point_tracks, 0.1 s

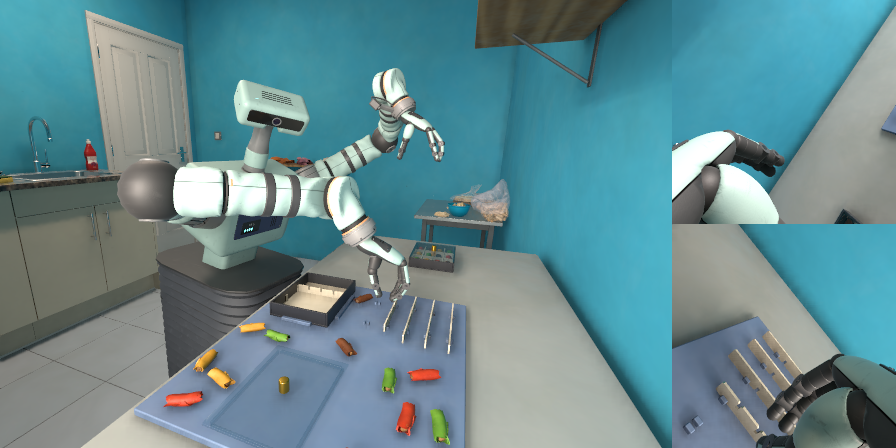R 95 129 616, -2 97 24, 97 8 -23, 13, tips 12 26 105, 18 52 106, 3 52 106. L 209 -171 830, -2 97 24, -82 -15 55, 81, tips 13 10 103, 18 -89 104, 3 -90 105. Camera 329, 2 -97 -24
0: (389.0, 230.0, 0.587)
1: (376.4, 290.5, 0.620)
2: (394.1, 292.6, 0.612)
3: (0.012, 0.026, 0.105)
4: (0.018, 0.052, 0.106)
5: (0.003, 0.052, 0.106)
10: (421.0, 105.7, 0.801)
11: (398.8, 154.9, 0.857)
12: (437.0, 156.4, 0.802)
13: (0.013, 0.010, 0.103)
14: (0.018, -0.089, 0.104)
15: (0.003, -0.090, 0.105)

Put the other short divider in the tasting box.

0: (393.7, 232.8, 0.584)
1: (381.4, 293.0, 0.618)
2: (399.0, 296.0, 0.607)
3: (0.012, 0.027, 0.105)
5: (0.003, 0.052, 0.105)
10: (421.0, 105.7, 0.801)
11: (398.8, 155.0, 0.857)
12: (437.0, 156.3, 0.802)
